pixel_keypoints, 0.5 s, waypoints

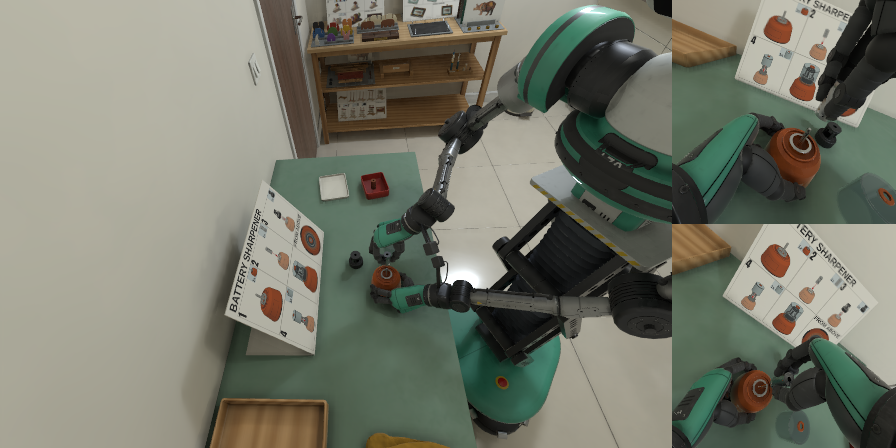R 139 94 851, 10 64 76, -99 0 12, 11, tips 15 32 125, 24 57 125, 6 59 126, -10 42 56, -22 42 51. L 153 177 931, -32 -17 93, 88 -41 23, 79, tips 16 2 124, 24 -91 126, 6 -93 126, -10 -43 56, -22 -41 51. Base. Camera 860, -10 -64 -76

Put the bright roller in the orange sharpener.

R551516514553556513546556511t501514496i499494498m499492496r499499501l501499501 L571610500561577498538596502t502455495i498523499m500520497r500500500l501501501 B500500500
